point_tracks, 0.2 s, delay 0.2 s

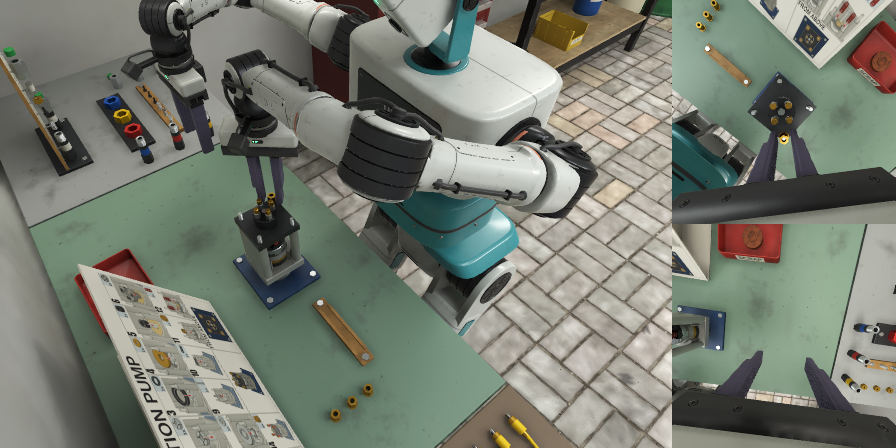R -298 -189 986, 1 65 76, -60 -60 52, 77. L -125 -55 878, 1 65 76, -100 -4 5, 23. Base. Camera 815, -1 -65 -76
0: (182.3, 86.6, 0.895)
1: (207.5, 146.8, 0.961)
2: (187.4, 124.4, 1.012)
10: (261.4, 146.0, 0.787)
11: (258.7, 194.2, 0.879)
12: (280.9, 194.9, 0.877)
base: (0.000, 0.000, 0.000)

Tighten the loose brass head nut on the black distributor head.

0: (182.3, 86.5, 0.895)
1: (207.5, 146.7, 0.961)
2: (187.4, 124.3, 1.011)
10: (261.5, 145.9, 0.787)
11: (264.7, 194.2, 0.879)
12: (275.0, 194.6, 0.878)
